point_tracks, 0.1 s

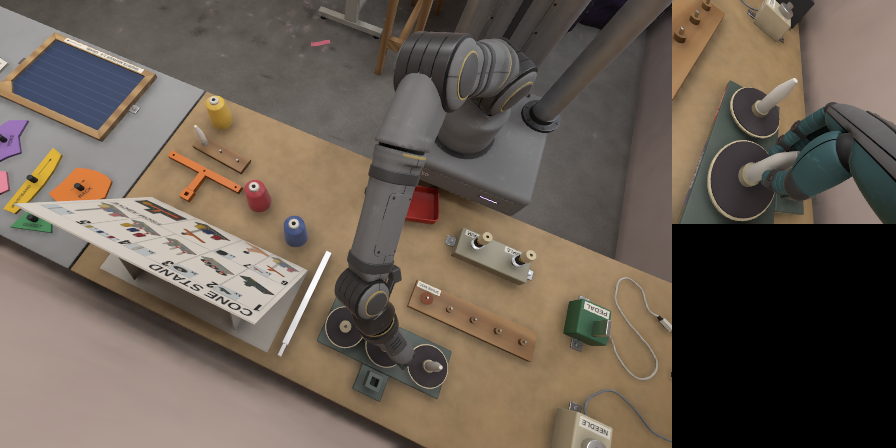R 106 235 646, -5 35 94, 64 73 -24, 12, tips 12 25 104, 18 50 105, 4 49 105. Base. Camera 761, 5 -36 -93
0: (405.7, 344.4, 0.534)
1: (384.7, 338.5, 0.650)
2: (396.1, 352.1, 0.642)
3: (0.012, 0.025, 0.104)
4: (0.018, 0.050, 0.105)
5: (0.004, 0.049, 0.105)
base: (0.000, 0.000, 0.000)

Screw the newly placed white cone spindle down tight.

0: (405.3, 343.2, 0.535)
1: (389.6, 338.8, 0.651)
2: (390.9, 349.9, 0.644)
3: (0.013, 0.036, 0.101)
4: (0.017, 0.044, 0.103)
5: (0.004, 0.049, 0.104)
